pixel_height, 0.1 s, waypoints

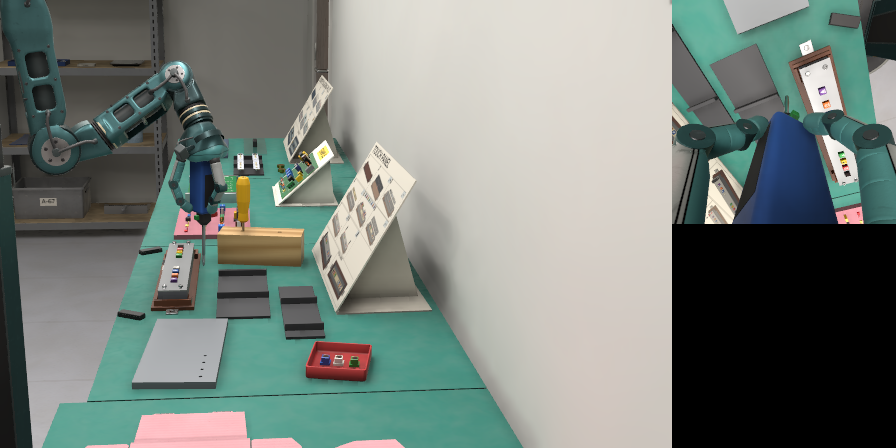R -251 432 1738, 1 100 1, -69 0 72, 39, tips 0 -24 151, 25 14 152, -27 16 152. Base. Camera 638, 0 26 97, 100 -1 0

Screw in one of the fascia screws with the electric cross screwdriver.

R183213189499502501485t500529484i461479474m539480475 B501500500
